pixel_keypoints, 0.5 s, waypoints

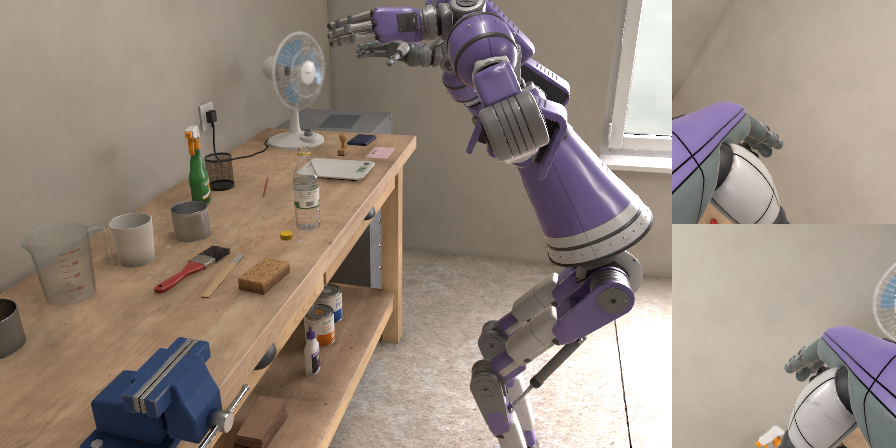R 109 -467 1732, -77 39 -51, -64 -52 57, 96, tips 15 -12 123, 21 106 124, 4 106 125, -13 107 122. L 34 -383 1241, -74 4 67, 66 -16 74, 96, tips 15 12 123, 21 -106 124, 4 -106 125, -13 -107 122. Camera 1529, -4 -92 -40

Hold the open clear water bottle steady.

R548263474540303475507287465t500503501i500497501m500498500r500498500 L533227505520252508479240538t500487501i500514502m500513500r500514500
